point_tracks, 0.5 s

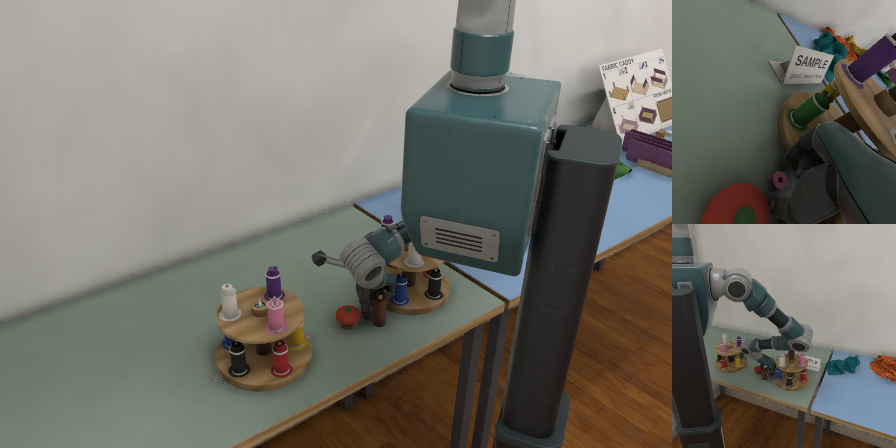R 76 192 1420, 1 87 49, 34 -46 82, 16, tips 15 25 124, 16 68 125, 7 44 74, -10 40 66, -22 39 59. Base. Camera 885, -1 -87 -50
0: (369.2, 262.9, 1.361)
1: (365.9, 311.4, 1.405)
2: (370.6, 302.4, 1.435)
3: (0.015, 0.025, 0.124)
4: (0.016, 0.068, 0.125)
5: (0.007, 0.044, 0.074)
6: (-0.010, 0.040, 0.066)
7: (-0.022, 0.039, 0.059)
base: (0.000, 0.000, 0.000)

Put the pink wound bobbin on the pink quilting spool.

0: (369.2, 263.1, 1.361)
1: (366.7, 310.2, 1.410)
2: (369.9, 303.9, 1.430)
3: (0.016, 0.035, 0.122)
4: (0.017, 0.060, 0.123)
5: (0.007, 0.044, 0.071)
6: (-0.010, 0.040, 0.063)
7: (-0.021, 0.039, 0.056)
